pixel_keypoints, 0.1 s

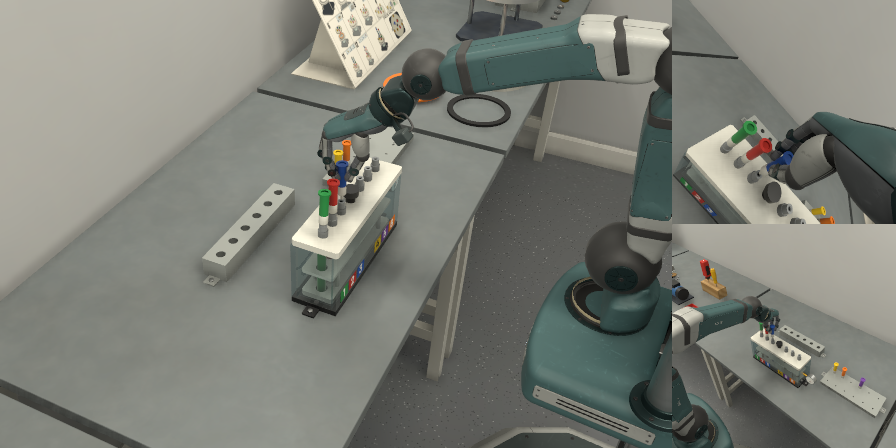R 11 -86 1261, -6 76 65, -95 -25 20, 6, tips 16 35 124, 25 54 125, 6 58 126. Base. Camera 938, 2 -79 -62

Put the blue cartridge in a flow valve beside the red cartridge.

R510338502510429503499425502t499514495i498494498m500490496 B500500500
